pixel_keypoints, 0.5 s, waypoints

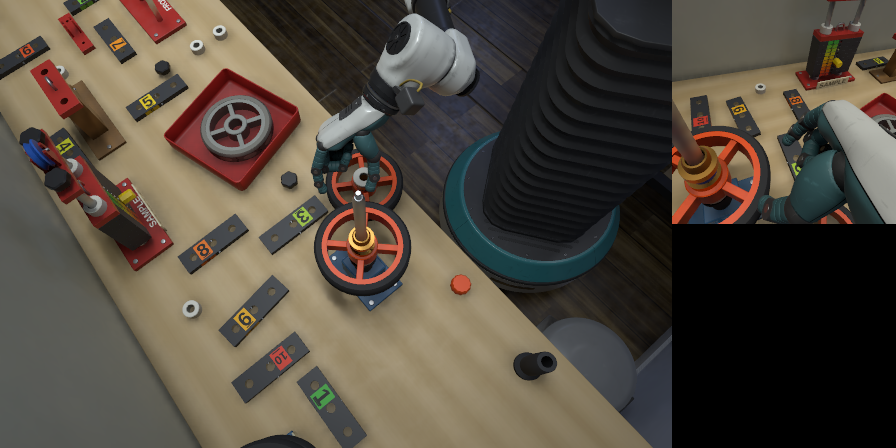R 16 -61 717, 7 79 61, -100 4 7, 38, tips 15 10 124, 15 84 126, 6 43 74, -10 40 66, -21 39 60. Base. Camera 1626, -8 -36 -93

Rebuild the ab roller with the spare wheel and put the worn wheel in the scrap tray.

R544339717540430699515413708t500500500i500501500m500500500r500500499l500500500 B500500500
